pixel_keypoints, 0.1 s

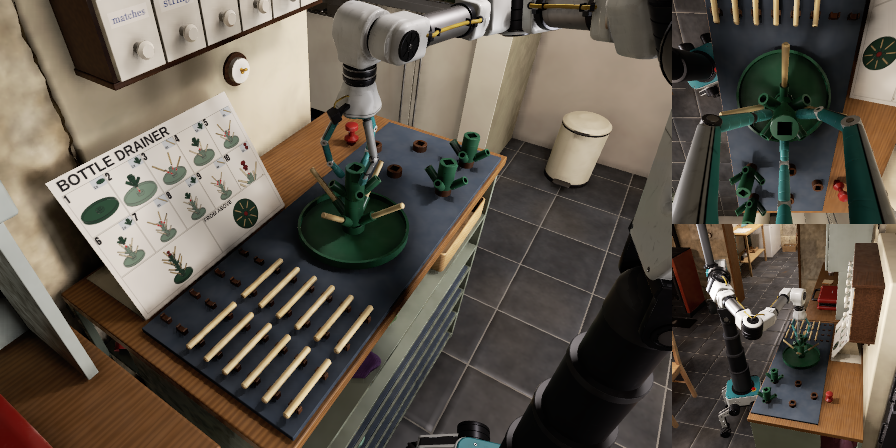R 40 -105 949, -1 74 67, -45 -60 66, 43, tips 0 -27 199, 24 14 200, -24 15 199. Camera 723, 0 -75 -66

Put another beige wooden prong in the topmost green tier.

R520346501527436497510409504t500495501i504502500m496502500
